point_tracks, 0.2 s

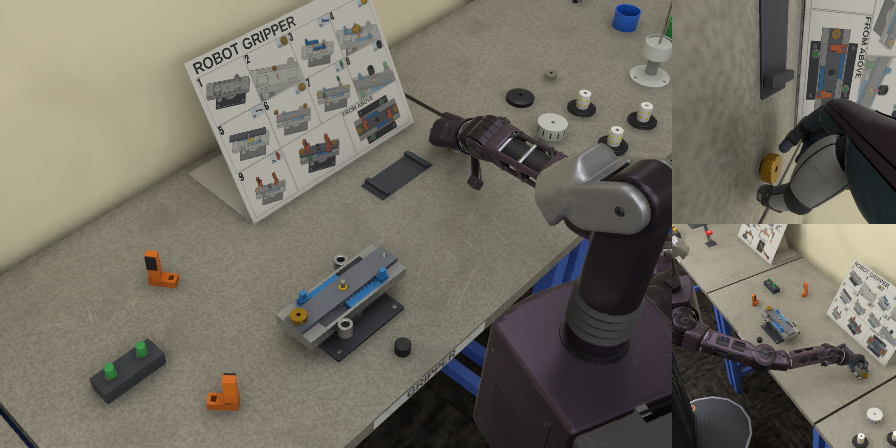R 225 -154 1634, 32 5 95, -90 -31 32, 23, tips 13 15 104, 13 64 105, 5 37 62, -8 34 55, -18 33 50. Base. Camera 1046, 0 -72 -70
0: (439.3, 133.7, 1.520)
1: (462.4, 146.3, 1.627)
2: (441.4, 140.0, 1.640)
3: (0.013, 0.015, 0.104)
4: (0.013, 0.064, 0.105)
5: (0.005, 0.037, 0.062)
6: (-0.008, 0.034, 0.055)
7: (-0.018, 0.033, 0.050)
base: (0.000, 0.000, 0.000)

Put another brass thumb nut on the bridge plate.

0: (440.3, 134.8, 1.526)
1: (463.3, 147.2, 1.633)
2: (442.3, 140.9, 1.646)
